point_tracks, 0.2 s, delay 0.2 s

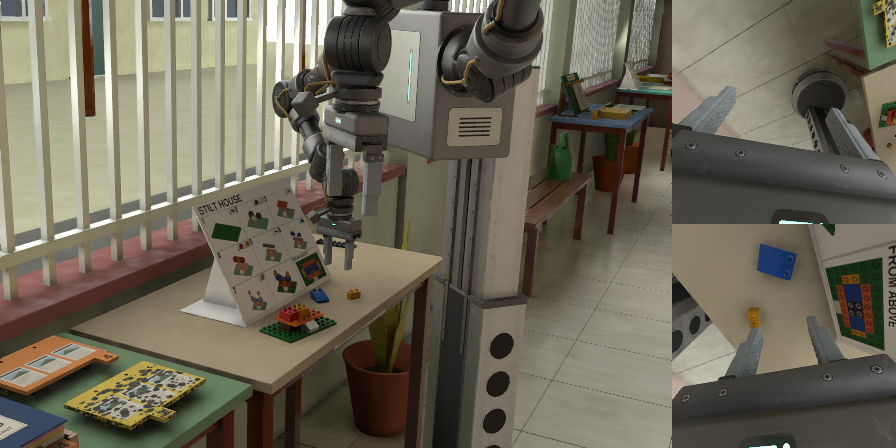R 5 99 2102, -3 96 26, -79 -18 59, 54. L 21 -38 1145, -4 97 26, -39 -25 88, 110. Base. Camera 725, 4 -97 -26
0: (338.4, 216.2, 2.070)
1: (348.6, 264.6, 2.080)
2: (325.7, 258.5, 2.124)
10: (354.2, 109.3, 1.113)
11: (332.2, 185.5, 1.202)
12: (370.5, 206.4, 1.087)
base: (0.000, 0.000, 0.000)

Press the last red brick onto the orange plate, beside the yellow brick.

0: (348.6, 209.3, 2.166)
1: (358.0, 255.7, 2.175)
2: (335.7, 250.1, 2.218)
10: (353.8, 109.9, 1.113)
11: (331.8, 186.2, 1.201)
12: (370.2, 207.2, 1.086)
